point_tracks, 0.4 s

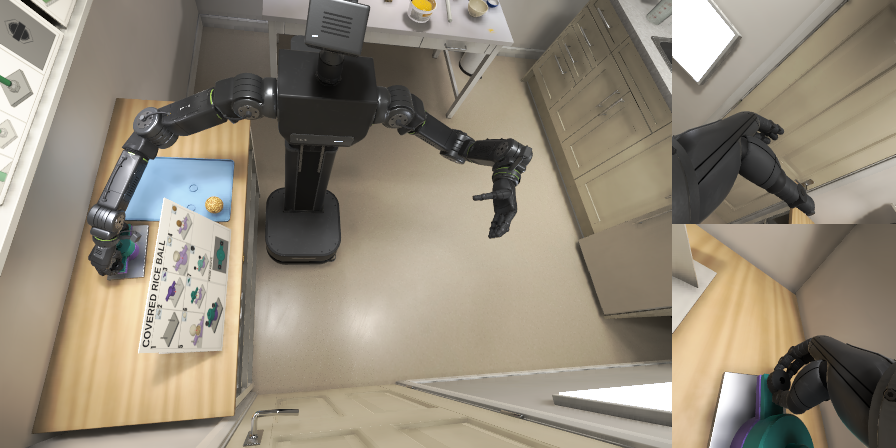R -697 132 1015, -15 37 92, -41 82 -40, 18, tips 7 25 104, 21 55 105, 4 55 104, -8 35 47, -18 35 43. L 363 -20 765, -85 44 -29, -48 -88 6, 81, tips 13 10 103, 18 -89 104, 3 -89 105, -11 -90 102, -24 -88 86. Base. Camera 1161, 15 -37 -92
0: (95.9, 254.0, 0.905)
1: (120.2, 259.4, 1.023)
2: (112.1, 269.8, 1.008)
3: (0.007, 0.025, 0.104)
4: (0.021, 0.055, 0.105)
5: (0.004, 0.055, 0.104)
6: (-0.008, 0.035, 0.047)
7: (-0.018, 0.035, 0.043)
10: (520.1, 193.9, 0.800)
11: (475.6, 196.5, 0.768)
12: (496.9, 233.1, 0.762)
13: (0.013, 0.010, 0.103)
14: (0.018, -0.089, 0.104)
15: (0.003, -0.089, 0.105)
16: (-0.011, -0.090, 0.102)
17: (-0.024, -0.088, 0.086)
base: (0.000, 0.000, 0.000)

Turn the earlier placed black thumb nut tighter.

0: (95.9, 254.1, 0.905)
1: (121.0, 258.6, 1.024)
2: (111.2, 270.9, 1.006)
3: (0.007, 0.020, 0.104)
4: (0.022, 0.060, 0.105)
5: (0.004, 0.060, 0.105)
6: (-0.008, 0.034, 0.047)
7: (-0.018, 0.034, 0.043)
10: (520.1, 194.1, 0.800)
11: (475.7, 196.6, 0.768)
12: (497.0, 233.2, 0.762)
